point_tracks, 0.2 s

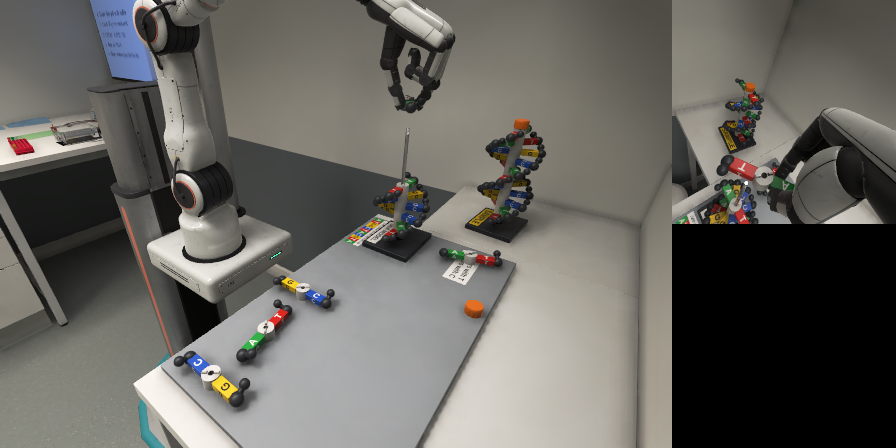R 144 -236 661, 3 75 66, 99 6 -11, 4, tips 21 47 176, 23 81 178, 9 64 89, -14 60 80, -31 59 73. Base. Camera 1373, -1 -88 -48
0: (418.9, 28.7, 0.582)
1: (404.2, 99.1, 0.662)
2: (416.8, 99.4, 0.659)
3: (0.021, 0.047, 0.176)
4: (0.023, 0.081, 0.178)
5: (0.009, 0.064, 0.089)
6: (-0.014, 0.060, 0.080)
7: (-0.031, 0.059, 0.073)
base: (0.000, 0.000, 0.000)

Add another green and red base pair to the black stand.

0: (422.7, 25.7, 0.594)
1: (407.7, 94.9, 0.675)
2: (418.1, 94.9, 0.674)
3: (0.023, 0.063, 0.171)
4: (0.026, 0.065, 0.172)
7: (-0.030, 0.059, 0.073)
